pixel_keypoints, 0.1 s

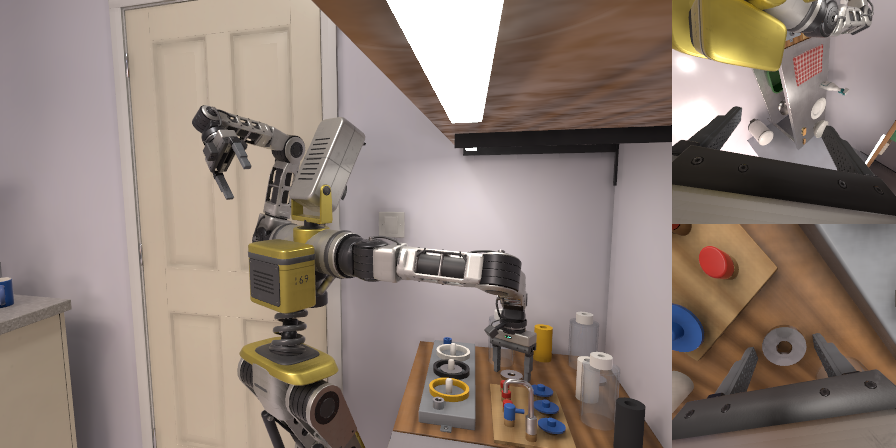R 486 410 1241, 2 99 12, -66 -8 75, 76. L -249 -110 1125, 47 81 -36, 50 -58 -65, 110. Base. Camera 586, -2 -99 -12

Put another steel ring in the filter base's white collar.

R675657500690728500657711500 L383380500 B500500500
